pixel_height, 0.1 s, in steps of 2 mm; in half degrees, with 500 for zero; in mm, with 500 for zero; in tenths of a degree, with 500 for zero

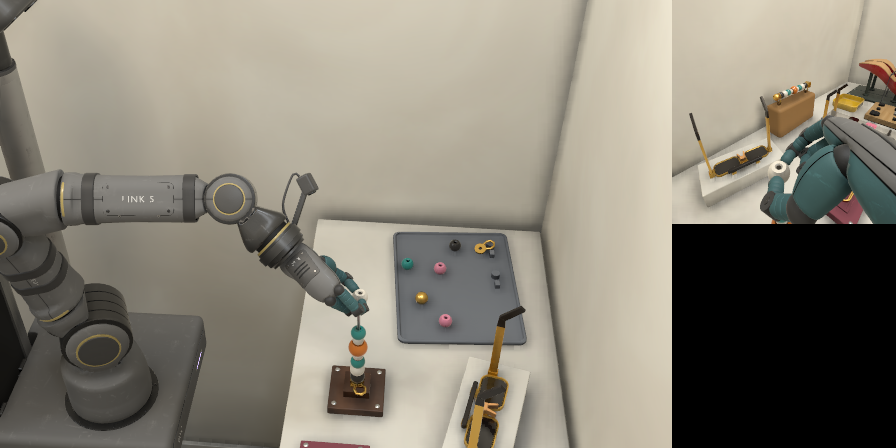R 33 810 803, 67 71 21, 30 -1 -95, 8, tips 14 24 91, 15 52 92, 6 37 55. Base. Camera 1824, 0 65 76, 100 0 0

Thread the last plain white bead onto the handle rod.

R361298507500500500492t500504499i500497498m500500501 B500500500
